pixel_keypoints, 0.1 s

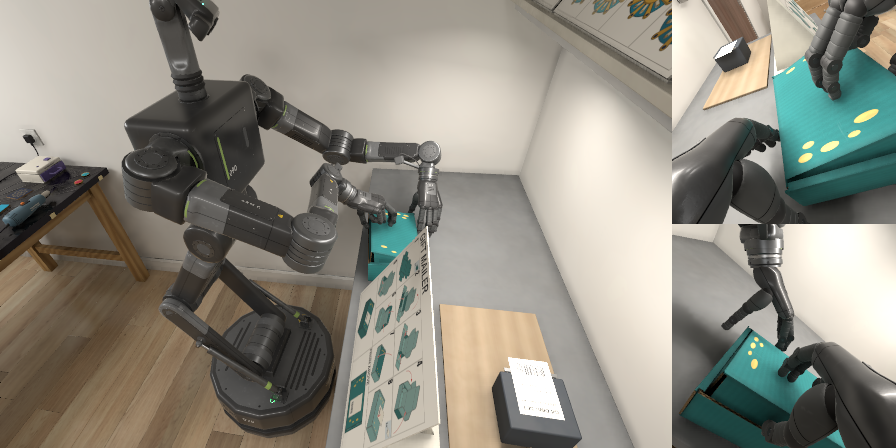R 127 -3 1070, 28 75 60, 96 -17 -23, 55, tips 16 14 125, 24 83 125, 7 85 125, -10 40 66, -21 39 60. L 258 -6 1136, -19 80 58, -11 -60 79, 96, tips 15 12 123, 21 -105 124, 4 -106 125, -13 -107 122, -28 -102 103. Base. Camera 1606, -4 -77 -64

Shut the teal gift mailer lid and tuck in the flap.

R539451500526500500553499507t499498499i500500501m499497500r500500500l500500500 L590449500573481500583512500t500500500i501499500m500500500r500500500l500498499 B500500500
